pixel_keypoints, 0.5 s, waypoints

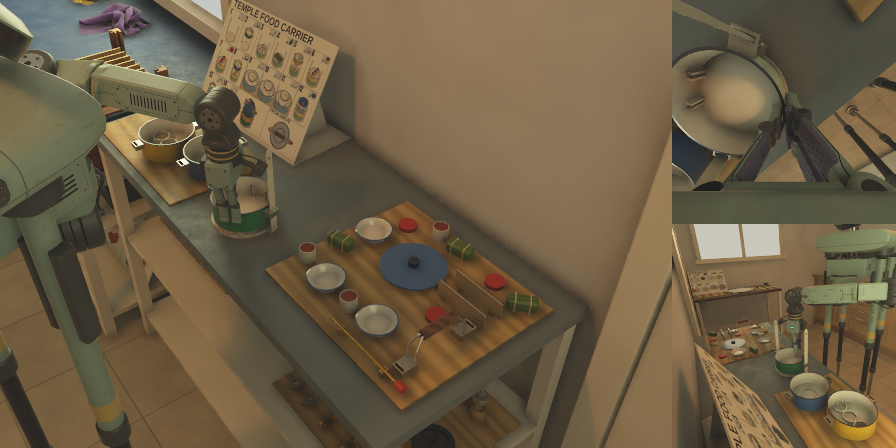R -217 -23 1456, 1 77 64, -23 63 -75, 3. Base. Camera 1742, 0 -78 -63

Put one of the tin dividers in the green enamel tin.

R389411499398473503393489496
